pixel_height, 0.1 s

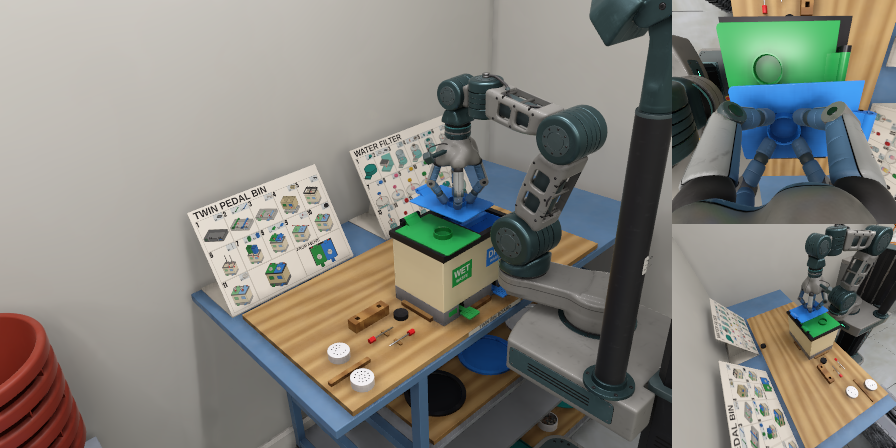R 234 638 1262, -1 100 1, 13 0 99, 39, tips 0 -29 157, 29 0 157, 0 29 157, -29 0 157. Base. Camera 926, -5 48 88, 100 10 0

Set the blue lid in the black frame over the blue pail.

R473196280499503499485t500511496i483500493m500485493r516500493 B500500500
